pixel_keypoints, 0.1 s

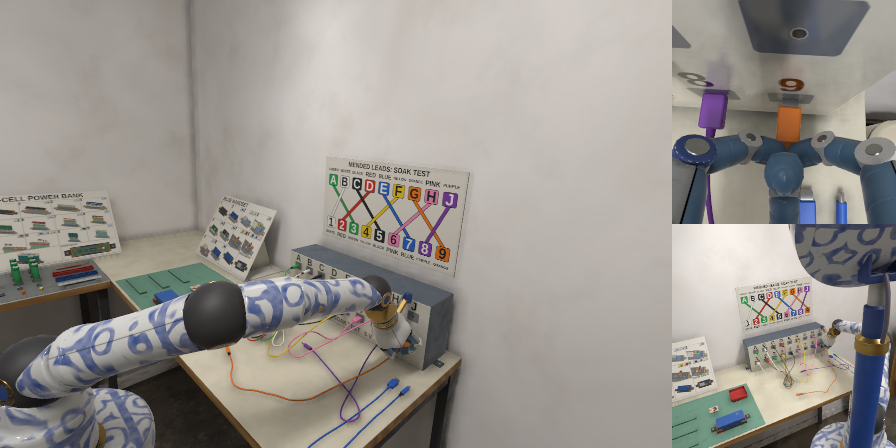R 160 318 875, 33 71 62, 37 51 -78, 10, tips 0 -7 133, 6 8 133, 18 -11 96. Base. Camera 561, 6 -97 -24

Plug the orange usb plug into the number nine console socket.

R553649504563681501568691508t500503499i499496499m500500500 B500500500
